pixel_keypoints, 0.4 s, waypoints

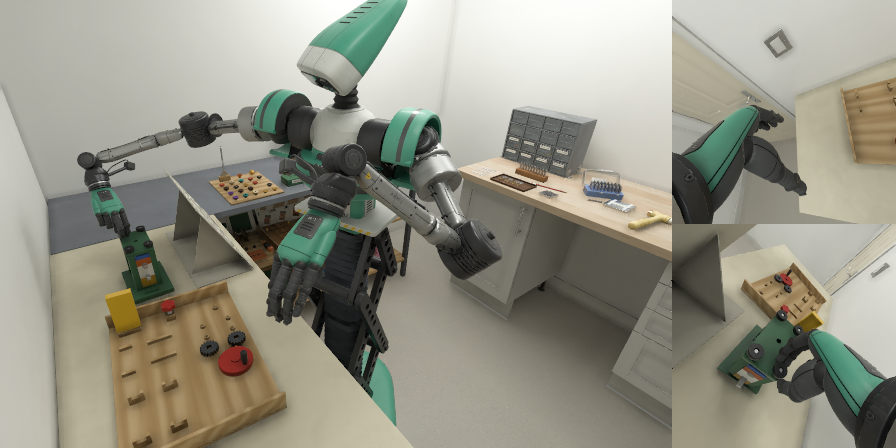R -666 22 1185, -2 88 48, 65 38 -66, 22, tips 7 30 123, 25 66 125, 8 68 126, -10 42 56, -22 41 51. L -61 109 623, -1 88 48, 55 -39 73, 96, tips 15 12 123, 21 -106 124, 4 -106 125, -13 -107 122, -28 -104 102. Base. Camera 1631, 2 -88 -48

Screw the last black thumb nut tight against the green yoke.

R276456499279507495293511505t507494501i499505500m499503500r500499506l500498505 L459503499482572500438628500 B500500500
